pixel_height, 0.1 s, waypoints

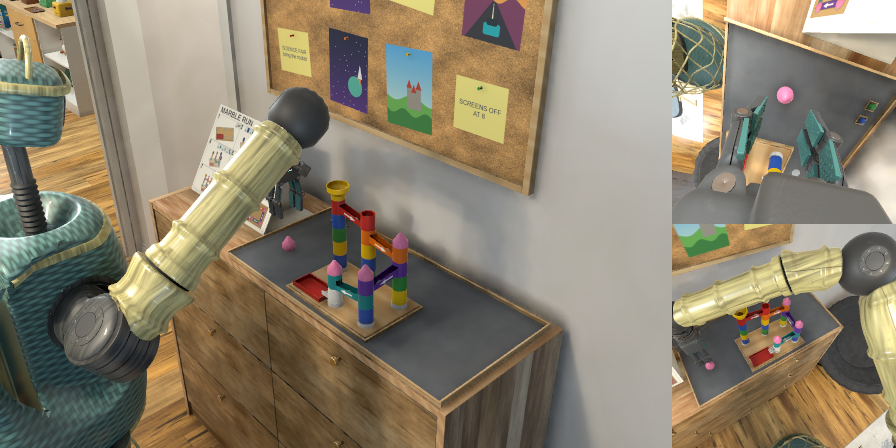R -160 881 1657, 0 100 -1, 76 1 65, 55. Base. Camera 1026, -1 49 87, 100 3 0

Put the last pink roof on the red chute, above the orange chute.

R285220097501500499500 B500500500
